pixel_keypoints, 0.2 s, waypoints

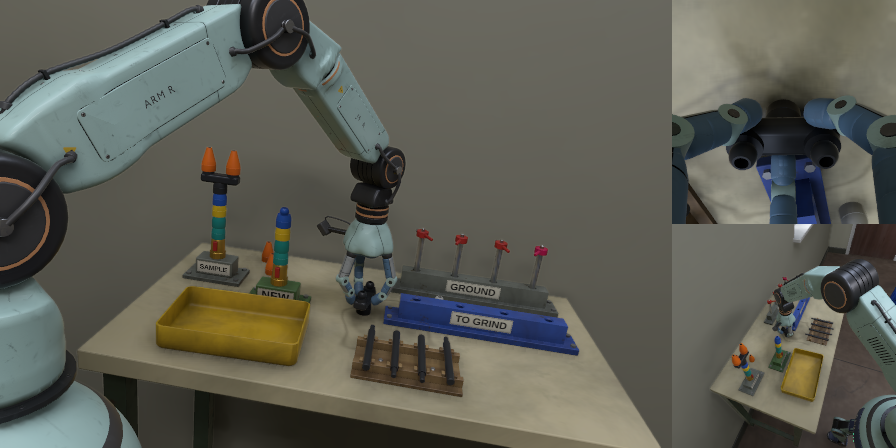R 50 133 1008, -10 94 32, 78 -13 62, 34, tips 0 -25 147, 21 12 147, -23 13 147. Base. Camera 469, 10 -95 -31

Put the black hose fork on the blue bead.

R532515500518606506532600495t500510497i491495496m511494496
